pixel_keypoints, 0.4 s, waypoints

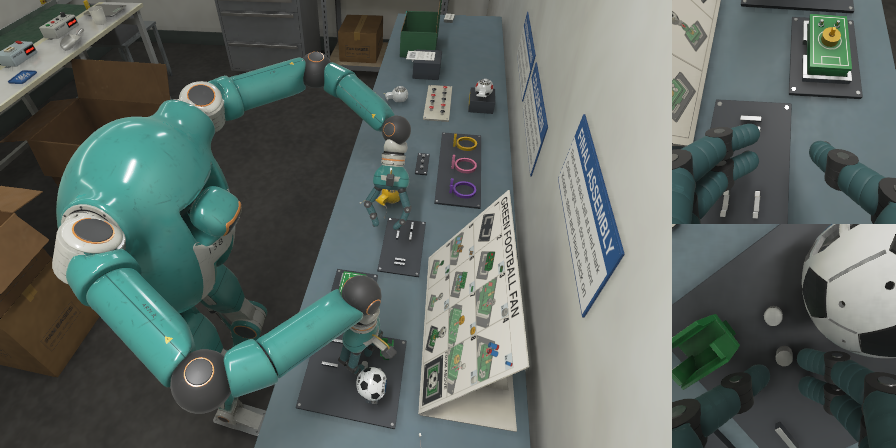R 58 291 969, 5 69 72, -68 55 -49, 20, tips 0 -19 145, 12 18 146, -12 18 146. L 131 -5 1150, -8 98 20, -97 -12 19, 37, tips 0 28 145, 12 -26 147, -12 -27 147. Base. Camera 936, -6 -70 -72

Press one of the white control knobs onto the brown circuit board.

R525660511530695508521710513t500505499i500495499m500494499 L554427500t500500500i500500500m500500500 B500500500
